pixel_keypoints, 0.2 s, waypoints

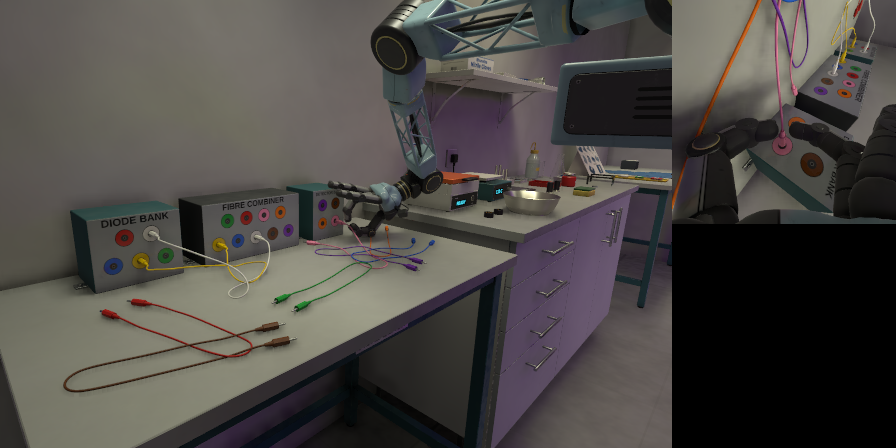R 36 0 1185, -84 52 -13, -37 -75 -55, 12, tips 0 -19 158, 30 123 158, 0 16 160, -30 125 157. Camera 330, 2 -97 -24

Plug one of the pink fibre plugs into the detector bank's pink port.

R545467501512503498510494503t500506500i500501499m500494500r500500500
